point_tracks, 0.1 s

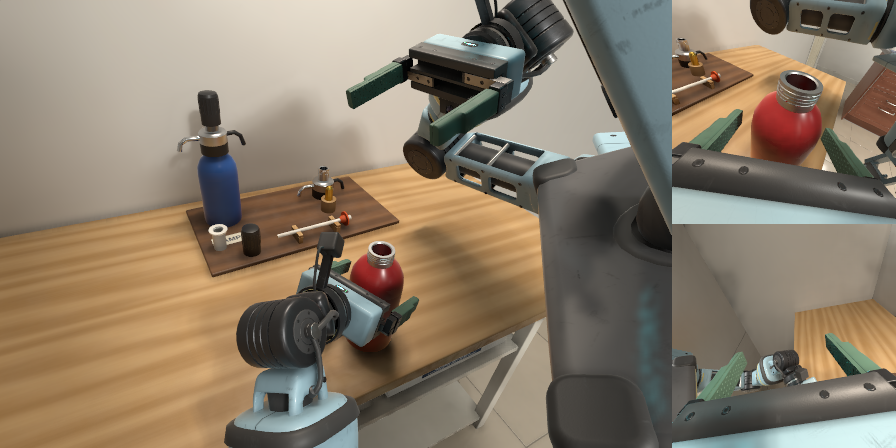R 59 -112 371, -79 53 -31, -58 -48 66, 110. L 59 91 561, 55 -10 83, 78 40 -48, 110. Base. Camera 504, 6 -82 -58
0: (476.1, 61.6, 0.408)
1: (446.1, 130.9, 0.328)
2: (354.2, 93.4, 0.413)
10: (329.2, 307.4, 0.462)
11: (413.0, 306.0, 0.530)
12: (340.3, 264.5, 0.592)
base: (0.000, 0.000, 0.000)

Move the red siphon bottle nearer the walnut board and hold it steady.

0: (476.1, 61.6, 0.408)
1: (446.0, 130.8, 0.328)
2: (354.2, 93.4, 0.413)
10: (329.2, 306.9, 0.462)
11: (401.2, 298.7, 0.539)
12: (350.3, 269.7, 0.582)
